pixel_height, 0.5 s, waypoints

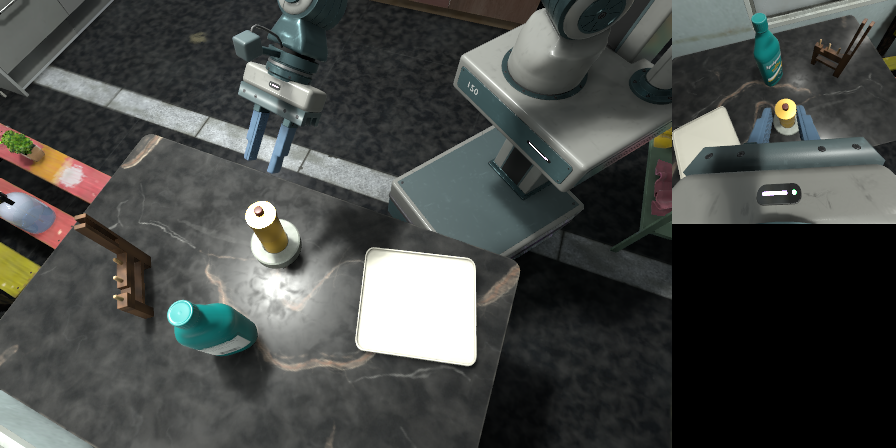R -138 449 324, -40 70 -59, -83 0 56, 34. Camera 700, -6 90 43, 100 7 0

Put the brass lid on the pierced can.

done
